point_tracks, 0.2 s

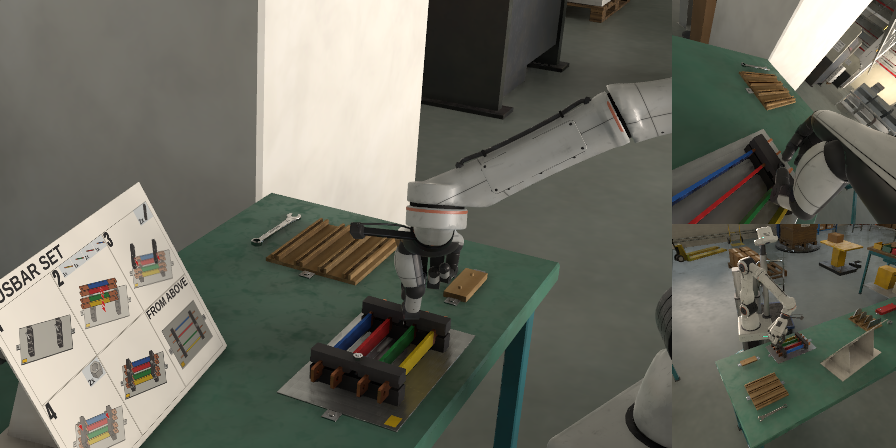R 120 138 1788, -3 89 46, 3 -46 89, 4, tips 24 48 154, 25 85 157, 9 62 105, -14 57 94, -30 56 84. Base. Camera 1772, 4 -91 -41
0: (412.6, 242.7, 1.732)
1: (408.3, 310.7, 1.777)
2: (407.9, 303.0, 1.798)
3: (0.024, 0.048, 0.154)
4: (0.025, 0.085, 0.157)
5: (0.009, 0.062, 0.105)
6: (-0.014, 0.057, 0.094)
7: (-0.030, 0.056, 0.084)
base: (0.000, 0.000, 0.000)

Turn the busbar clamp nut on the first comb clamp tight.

0: (415.5, 242.0, 1.734)
1: (411.0, 309.7, 1.779)
2: (405.2, 302.2, 1.799)
3: (0.024, 0.049, 0.154)
4: (0.025, 0.084, 0.157)
5: (0.009, 0.061, 0.105)
